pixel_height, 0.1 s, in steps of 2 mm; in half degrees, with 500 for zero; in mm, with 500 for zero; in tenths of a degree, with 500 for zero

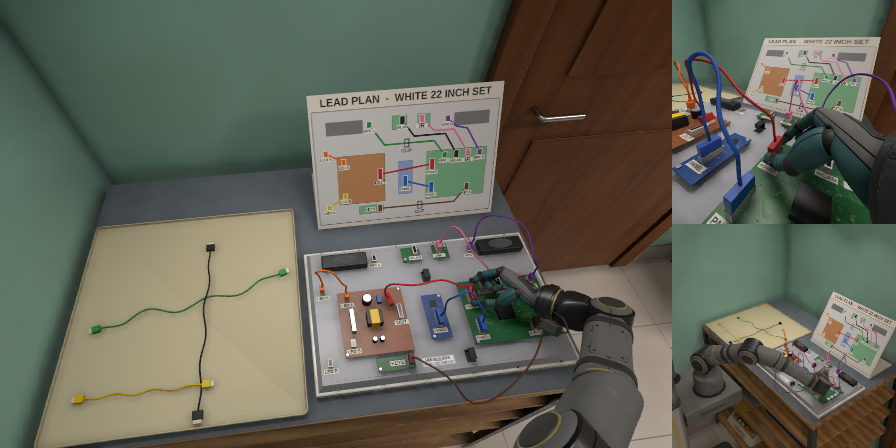R 272 706 344, -71 71 0, -22 -22 95, 11, tips 18 25 104, 12 59 106, 6 38 52. Base. Camera 1601, 0 81 59, 100 0 0

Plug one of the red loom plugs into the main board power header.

R474294447500500500489t495496500i501499499m500497507 B500500500
